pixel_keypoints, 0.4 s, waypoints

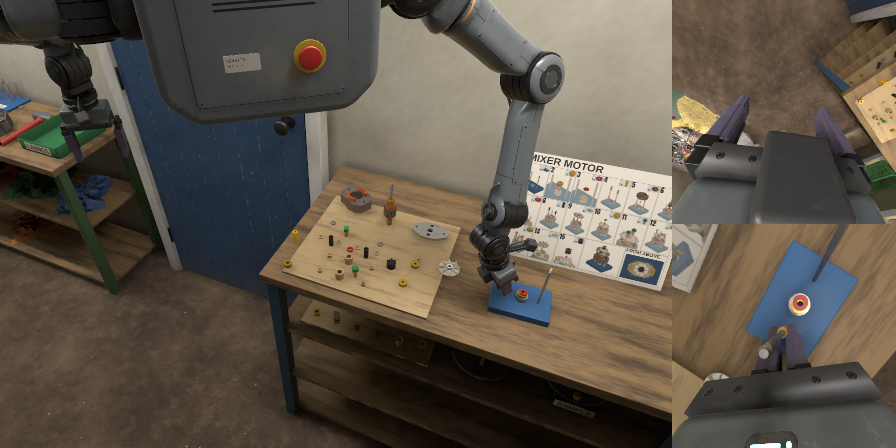R 433 162 1239, 40 60 69, 32 61 -72, 13. L -555 -170 1139, 1 76 66, 98 -15 16, 94. Base. Camera 995, -1 -75 -66

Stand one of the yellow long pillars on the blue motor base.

R658554500661583503670601497 L249323500 B500500500
